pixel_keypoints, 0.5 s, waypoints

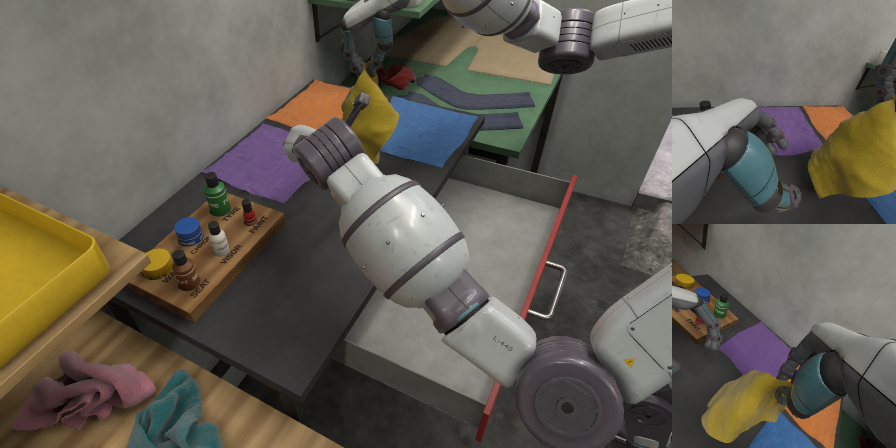R 65 -320 1008, 7 73 68, -95 -16 26, 0, tips 22 52 151, 30 70 153, 6 68 152. L -10 -132 973, 40 14 91, 84 33 -42, 60, tips 21 -18 153, 30 -98 154, 5 -99 154. Base. Camera 1560, -7 -73 -68

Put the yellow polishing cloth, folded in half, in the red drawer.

R528175500534265501525266498t502514495i499487495m500497499 L466372506515404501480386506t500500500i500500500m500500500
